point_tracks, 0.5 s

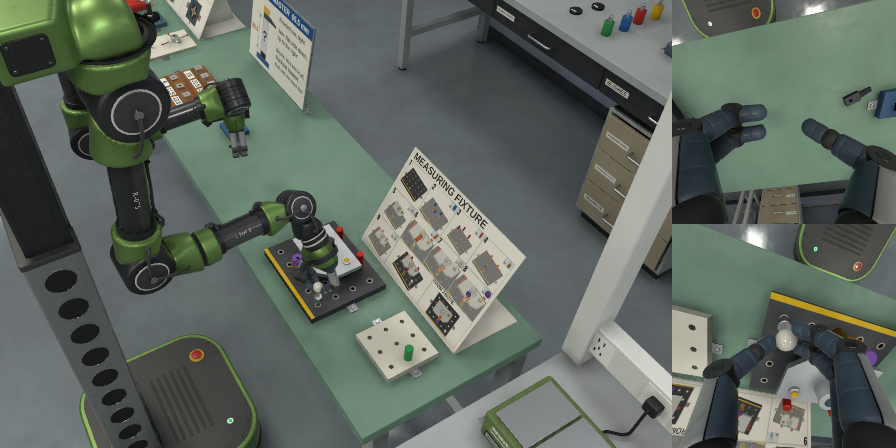R -40 146 1617, -4 67 74, -80 -47 38, 16, tips 0 -16 145, 12 17 146, -12 16 147. L -271 -209 1885, 0 69 73, -26 -70 66, 34, tips 0 26 129, 12 -25 131, -12 -25 130. Base. Camera 1367, 0 -69 -72
0: (319.1, 252.0, 1.529)
1: (323.9, 288.3, 1.610)
2: (312.1, 280.7, 1.624)
3: (0.000, -0.016, 0.145)
4: (0.012, 0.017, 0.146)
5: (-0.012, 0.016, 0.147)
10: (232.2, 112.4, 1.798)
11: (235.4, 141.2, 1.903)
12: (238.5, 153.5, 1.867)
13: (0.000, 0.026, 0.129)
14: (0.012, -0.025, 0.131)
15: (-0.012, -0.025, 0.130)
base: (0.000, 0.000, 0.000)

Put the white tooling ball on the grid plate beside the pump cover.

0: (319.0, 255.6, 1.537)
1: (321.3, 289.9, 1.622)
2: (314.4, 285.4, 1.630)
3: (0.000, -0.004, 0.140)
4: (0.012, 0.006, 0.142)
5: (-0.012, 0.006, 0.143)
10: (232.2, 112.5, 1.798)
11: (235.4, 141.2, 1.903)
12: (238.5, 153.6, 1.867)
15: (-0.012, -0.024, 0.130)
